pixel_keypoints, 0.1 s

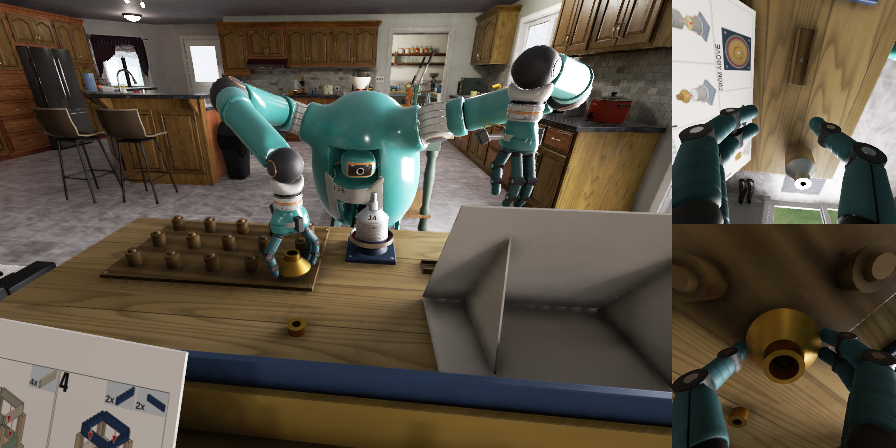R -100 93 745, 1 90 43, 77 -28 57, 77, tips 0 -48 145, 12 46 147, -12 46 147. L 349 -62 661, -1 91 42, 1 -42 91, 57, tips 0 37 146, 12 -37 147, -12 -37 147. Base. Camera 423, 0 -91 -42

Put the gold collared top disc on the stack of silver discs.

R454466483442548490472531479t500510500i500492500m500493500 L681365500659445496674462505t500500500i500501500m500500500 B500500500
